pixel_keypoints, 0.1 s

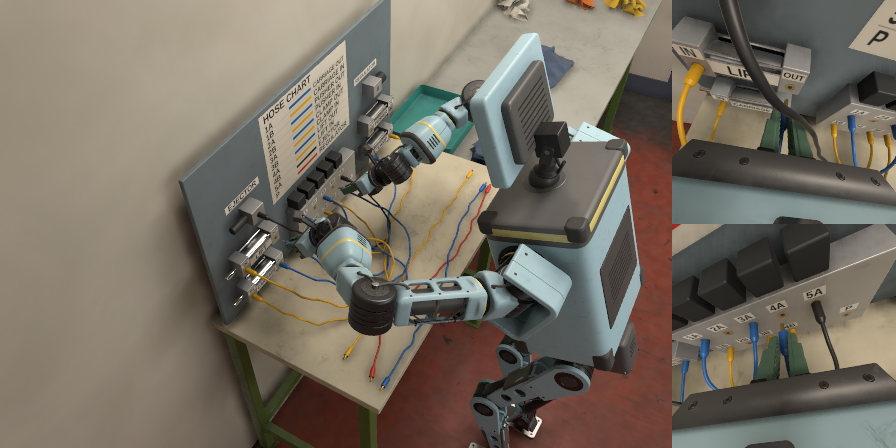R 36 -108 1945, -66 24 71, 54 -52 67, 12. L -120 53 1739, -61 18 77, 53 -63 57, 12. Base. Camera 1489, -6 -69 -72

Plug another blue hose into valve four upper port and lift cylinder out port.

R537432505508451507511446503 L479515504456522502452529506
